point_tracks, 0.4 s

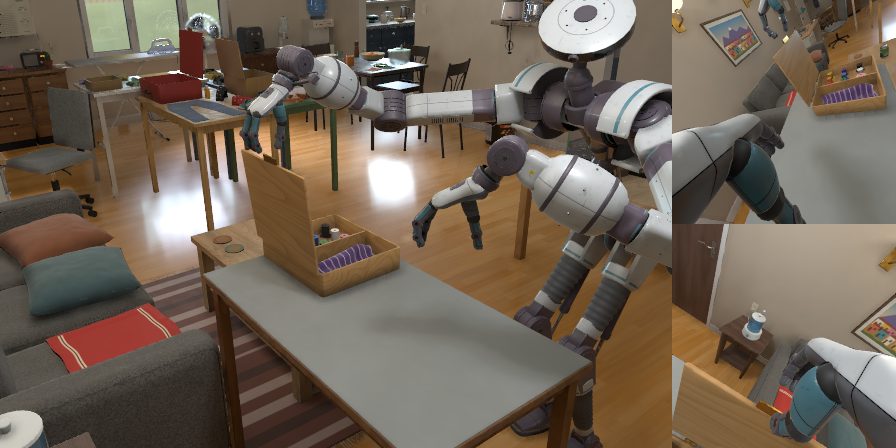R -197 -227 1720, 0 92 38, -81 23 -54, 45, tips 21 25 153, 30 91 154, 6 91 154. L 271 38 1434, 2 92 38, 97 8 -25, 112, tips 21 8 153, 30 -124 155, 6 -124 154. Base. Camera 915, -3 -92 -40
0: (264.4, 101.8, 1.674)
1: (276.1, 142.0, 1.738)
2: (256.4, 145.5, 1.702)
3: (0.021, 0.025, 0.153)
4: (0.030, 0.091, 0.154)
5: (0.006, 0.091, 0.154)
10: (451.3, 191.5, 1.388)
11: (476.8, 241.4, 1.418)
12: (420.8, 236.4, 1.450)
13: (0.021, 0.008, 0.153)
14: (0.030, -0.124, 0.155)
15: (0.006, -0.124, 0.154)
base: (0.000, 0.000, 0.000)

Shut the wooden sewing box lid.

0: (264.2, 102.4, 1.675)
1: (276.0, 142.5, 1.739)
2: (256.2, 146.0, 1.703)
10: (451.1, 191.5, 1.389)
11: (476.6, 241.4, 1.418)
12: (420.6, 236.4, 1.451)
